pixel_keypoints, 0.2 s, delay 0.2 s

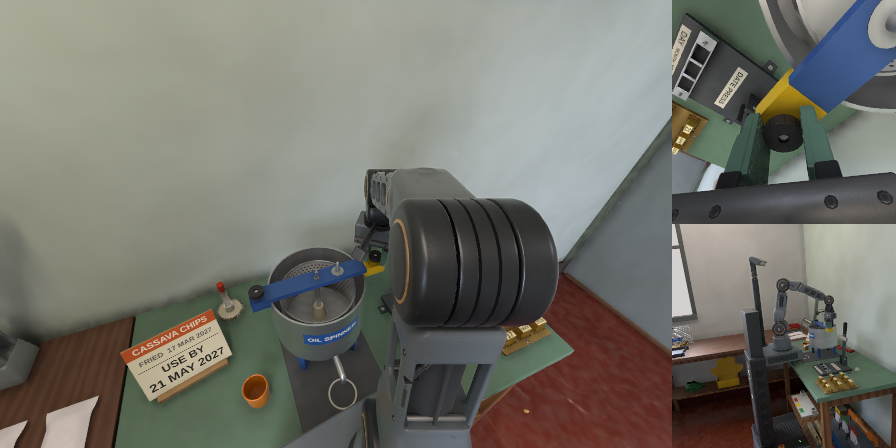R 93 73 664, 0 76 64, -95 -21 24, 29. Base. Head -27 40. Camera 749, 0 -77 -64

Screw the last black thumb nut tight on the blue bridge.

R544484499539549496536540500 B500500500
